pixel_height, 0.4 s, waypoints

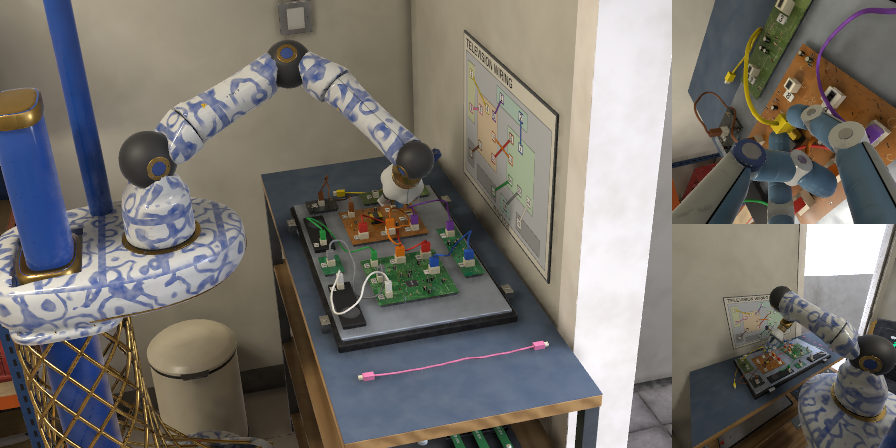R 66 952 1816, -14 67 73, 13 74 -66, 22, tips 0 30 107, 14 3 150, -13 2 150. Base. Camera 1053, -3 49 87, 100 6 0

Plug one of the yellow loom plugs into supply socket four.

R393195102501500500485t500500500i488498495m512498496 B500500500
